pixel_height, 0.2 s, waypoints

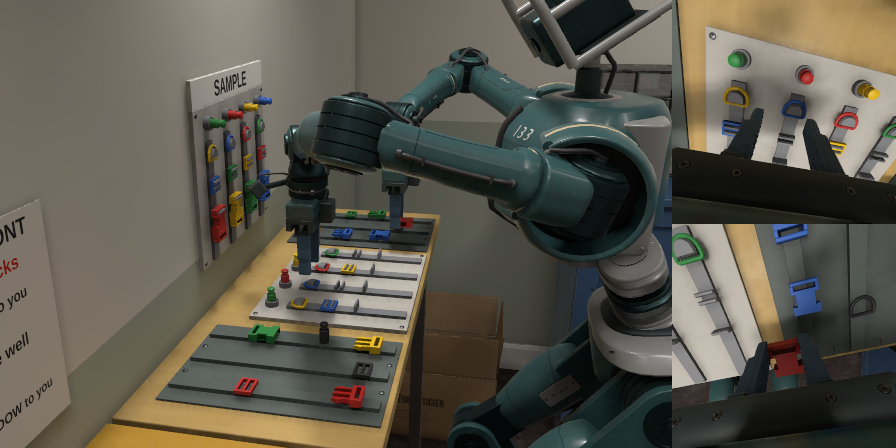R 121 441 1326, 1 100 1, 22 -1 98, 33. L -50 441 1101, 0 100 1, 21 -1 98, 47. Base. Camera 503, 0 32 95, 100 1 0

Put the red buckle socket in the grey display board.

R390228062500500500489 L300272062499500500500
